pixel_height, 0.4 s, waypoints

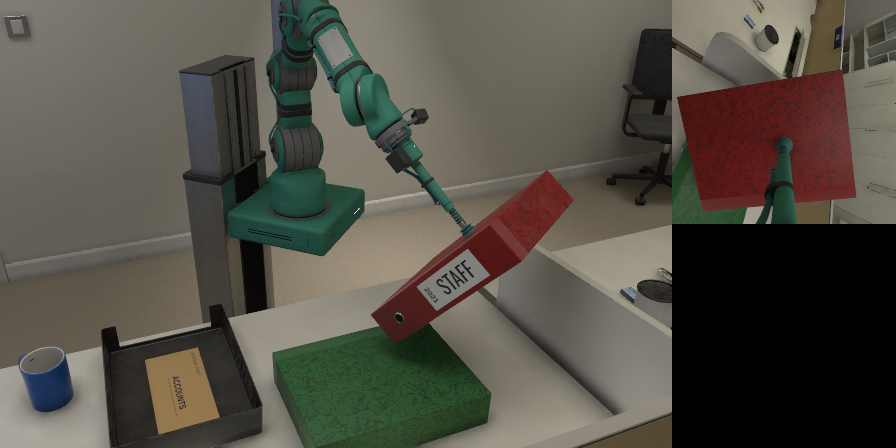R 237 507 964, 60 68 -42, 55 -73 -40, 0. Camera 824, 0 45 89, 100 1 0

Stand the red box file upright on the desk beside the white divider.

R490223324487460472500
